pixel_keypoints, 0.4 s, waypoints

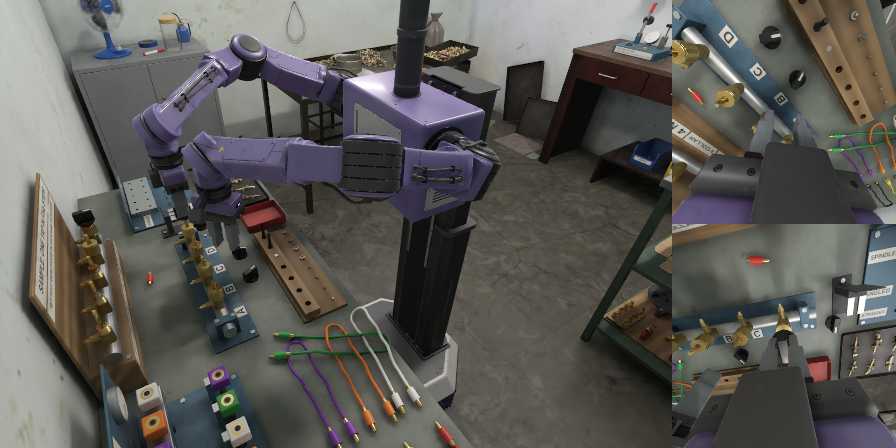R -369 -36 965, 1 80 61, -49 -52 70, 16. L -243 38 890, 0 80 61, 95 19 -26, 30. Base. Camera 1548, -1 -79 -61

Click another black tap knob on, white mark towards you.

R333410500347479505345473494 L393465532412525548391537511 B500500499
